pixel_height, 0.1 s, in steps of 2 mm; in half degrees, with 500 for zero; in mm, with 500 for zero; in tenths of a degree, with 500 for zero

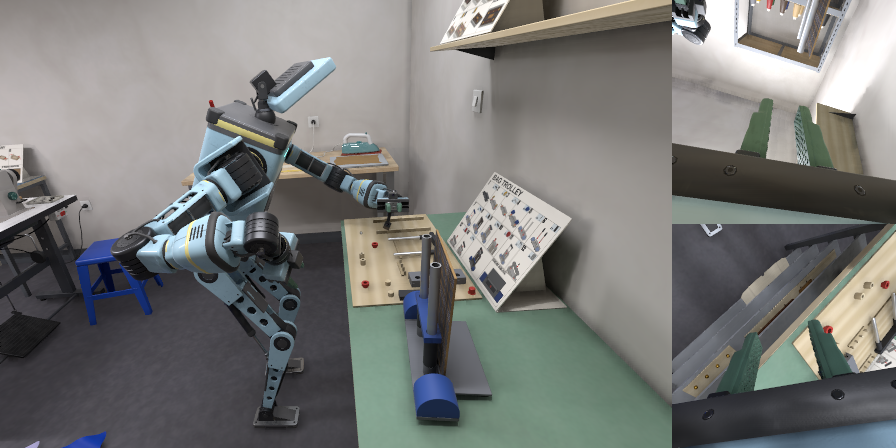R -133 468 757, 19 82 54, 27 -57 78, 47. L 163 426 1060, -10 -24 -97, 99 1 -10, 23. Base. Camera 1403, -3 40 91, 100 7 0

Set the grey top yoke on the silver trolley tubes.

R295274468500500500500 L393208489500500500500 B500515500
